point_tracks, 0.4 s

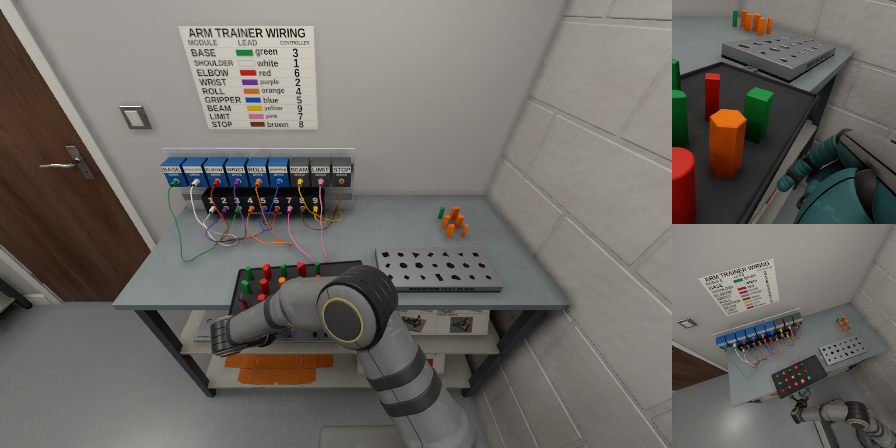R -116 260 709, -6 32 94, 99 -6 8, 28, tips 13 11 104, 13 67 106, 5 36 62. Base. Camera 667, 0 -77 -63
0: (286.5, 321.7, 0.596)
1: (282.7, 321.3, 0.707)
2: (300.8, 319.6, 0.711)
3: (0.013, 0.011, 0.104)
4: (0.013, 0.067, 0.106)
5: (0.005, 0.036, 0.062)
base: (0.000, 0.000, 0.000)

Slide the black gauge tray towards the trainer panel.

0: (287.8, 315.2, 0.613)
1: (283.8, 315.7, 0.724)
2: (301.5, 314.2, 0.728)
5: (0.005, 0.036, 0.063)
